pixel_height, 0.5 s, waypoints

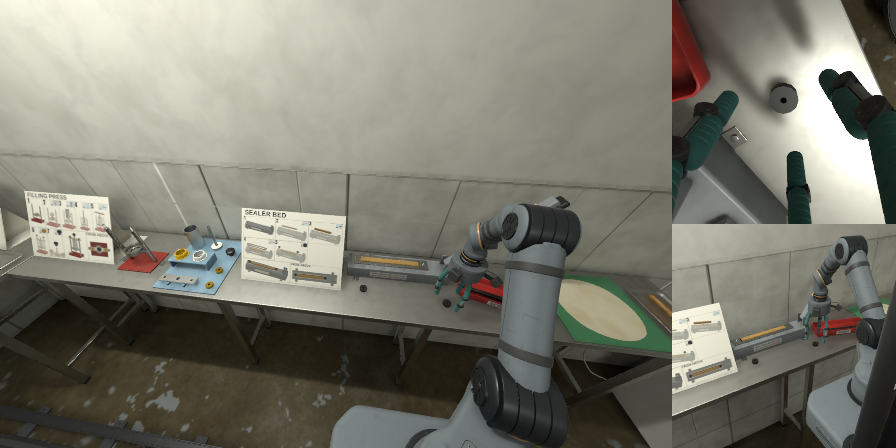R 420 721 473, 0 100 0, 5 0 -100, 79. Camera 777, 0 63 78, 100 0 0

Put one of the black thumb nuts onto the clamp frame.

R447301021500500500460
